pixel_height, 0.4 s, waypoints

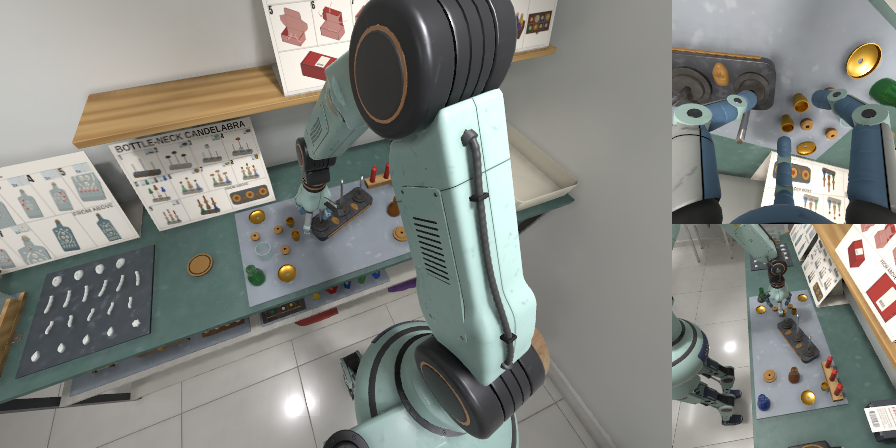R -72 613 415, -11 99 -3, -94 -11 -32, 65, tips 0 -40 146, 36 20 147, -35 20 146. Base. Head -20 57. Camera 746, 0 84 54, 100 0 0

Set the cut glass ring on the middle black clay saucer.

R277229129489473522501t500500500i500500500m500500500
